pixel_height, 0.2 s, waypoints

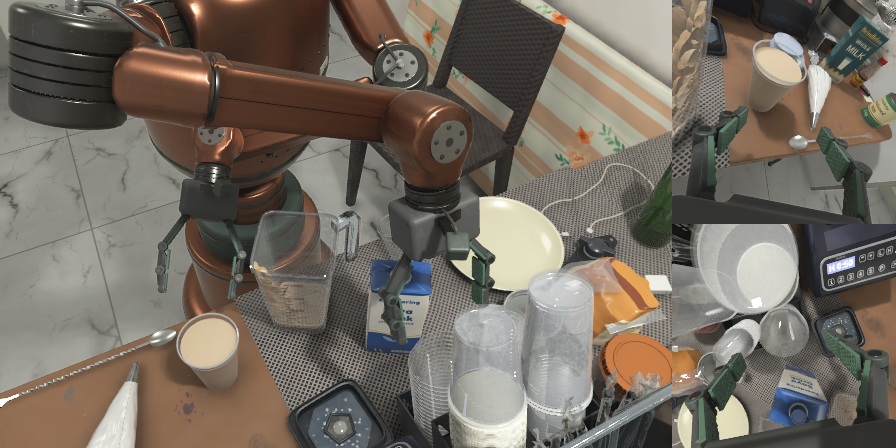R 140 645 388, 15 94 -30, -90 0 -44, 116. L -236 793 531, -10 57 -82, -97 -24 -4, 103. Camera 894, 0 76 65, 100 0 0

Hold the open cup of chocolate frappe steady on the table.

R439314250 L200306093475492472500
